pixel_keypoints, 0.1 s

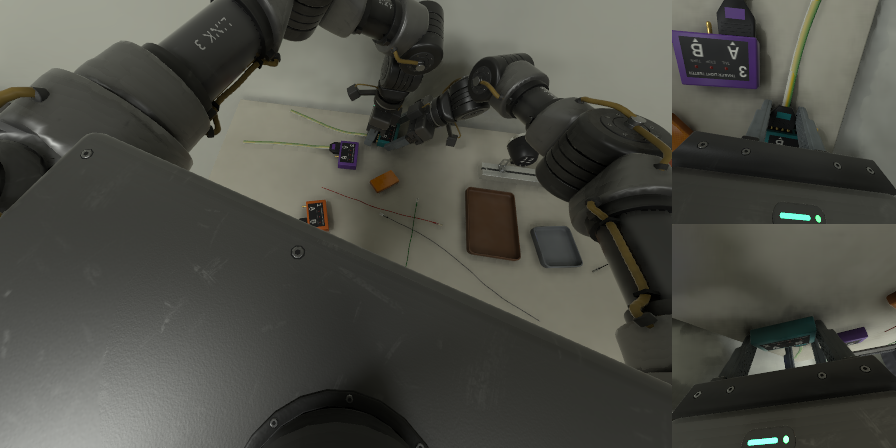R 162 -254 708, -62 10 78, -29 89 -35, 79. L 98 -252 710, -18 31 93, 27 -90 35, 34. Base. Head 25 69. Camera 1383, 0 -36 -93

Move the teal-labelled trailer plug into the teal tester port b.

R588338507554348503547383508 L554321498539366490538374507 B500500500
